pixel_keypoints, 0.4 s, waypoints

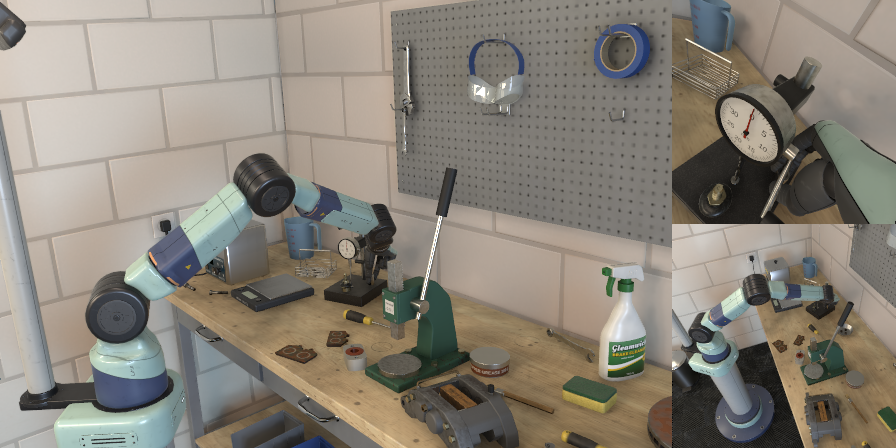R 94 144 1781, -15 91 40, 32 -33 89, 10, tips 15 33 124, 24 56 126, 6 60 125, -10 41 60, -21 40 54. Camera 668, -7 -96 -26

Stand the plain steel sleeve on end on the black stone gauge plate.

R541520501533581503535576498t500504499i500497499m500498499r500500500l500500500
